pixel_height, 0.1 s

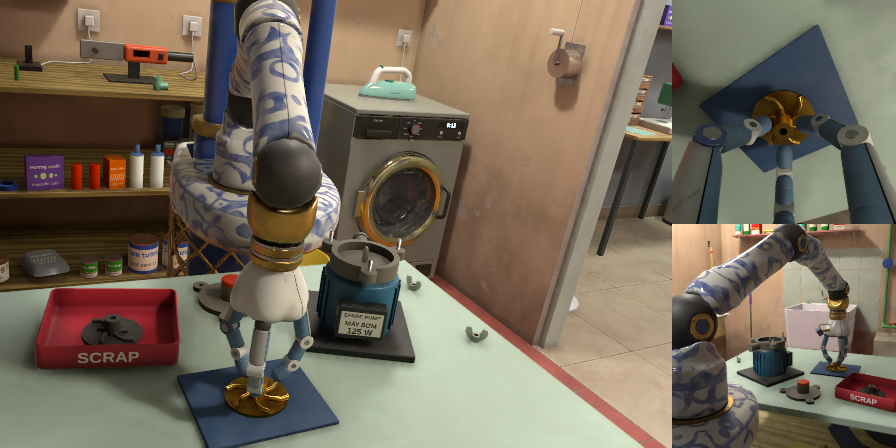R -28 444 635, -1 100 -1, 83 1 -56, 30, tips 0 -23 146, 20 11 146, -20 12 146. Base. Camera 486, 5 35 93, 99 -14 0

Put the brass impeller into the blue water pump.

R258380031500499500501t500500500i501500500m499500500 B500500500
